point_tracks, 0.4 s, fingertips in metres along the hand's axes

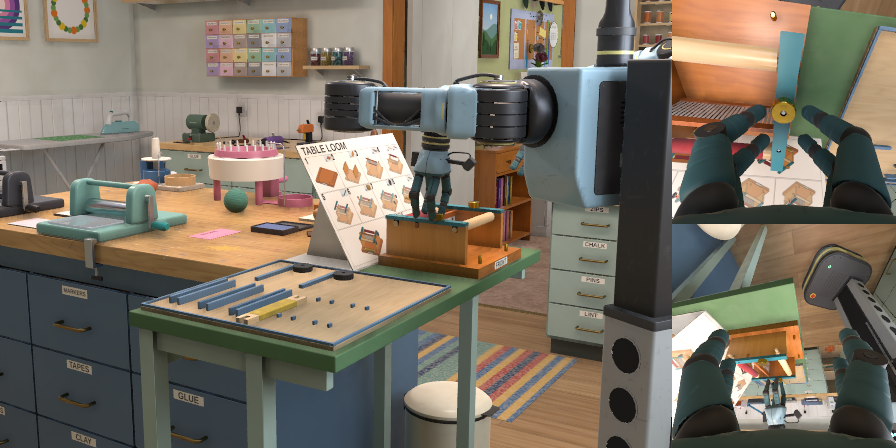R 495 -130 2021, -34 93 -17, 71 13 -69, 112, tips 19 -66 131, 19 66 131, -19 66 131, -19 -66 131. L 199 -28 1795, -7 97 23, -47 17 -87, 36, tips 18 26 131, 19 -26 131, -19 -24 131, -19 24 131. Base. Camera 435, 0 -98 -18
0: (555.1, 124.0, 2.042)
1: (517.0, 166.9, 2.067)
2: (565.1, 171.4, 1.975)
3 thumb: (0.019, -0.066, 0.131)
4 index: (0.019, 0.066, 0.131)
5 middle: (-0.019, 0.066, 0.131)
6 ring: (-0.019, -0.066, 0.131)
10: (433.4, 154.4, 1.767)
11: (423.1, 212.1, 1.770)
12: (432.8, 207.9, 1.819)
13 thumb: (0.018, 0.026, 0.131)
14 index: (0.019, -0.026, 0.131)
15 middle: (-0.019, -0.024, 0.131)
16 ring: (-0.019, 0.024, 0.131)
base: (0.000, 0.000, 0.000)

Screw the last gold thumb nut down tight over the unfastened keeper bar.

0: (555.1, 124.0, 2.042)
1: (517.1, 166.9, 2.067)
2: (565.2, 171.4, 1.975)
10: (433.9, 152.2, 1.760)
11: (434.5, 210.8, 1.754)
12: (422.6, 206.5, 1.805)
13 thumb: (0.018, 0.027, 0.131)
15 middle: (-0.019, -0.025, 0.131)
16 ring: (-0.019, 0.025, 0.131)
